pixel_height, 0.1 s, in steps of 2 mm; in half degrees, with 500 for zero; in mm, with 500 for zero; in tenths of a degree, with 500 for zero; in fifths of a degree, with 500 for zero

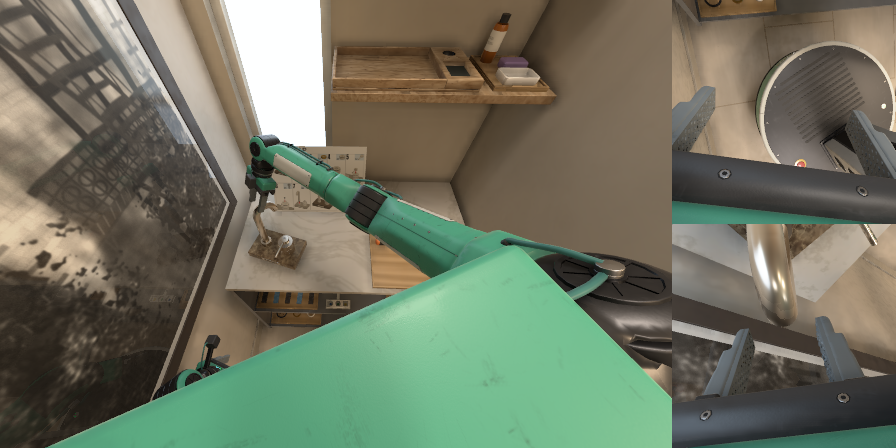R -273 622 529, -33 91 -26, 63 0 -78, 52. L -271 793 58, 25 92 30, 93 -15 -33, 110. Base. Head -23 54. Camera 1622, 0 81 58, 100 0 0

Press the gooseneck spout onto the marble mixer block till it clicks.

R255209486500500500500 L241366415 B500500500 E501500
